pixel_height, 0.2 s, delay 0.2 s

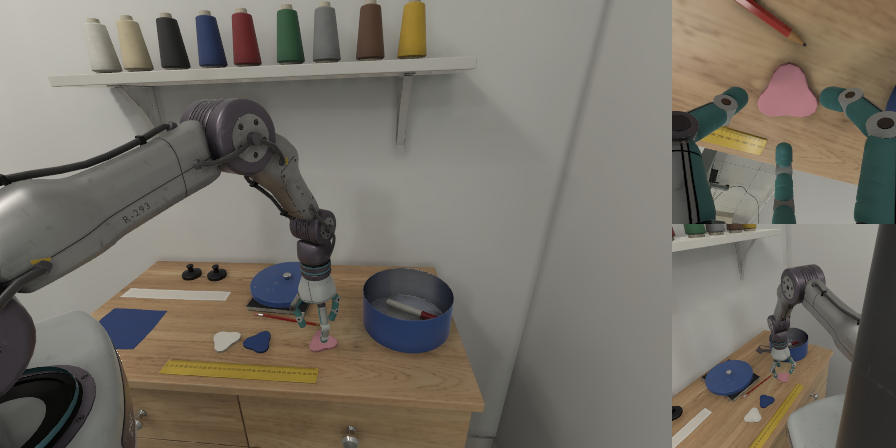R -50 447 514, 0 100 -1, 97 0 -23, 59, tips 0 -37 123, 32 18 123, -31 18 123. Camera 494, -1 39 92, 100 3 0

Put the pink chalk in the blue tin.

R321334021500502500501t500499500i500500500m500500500
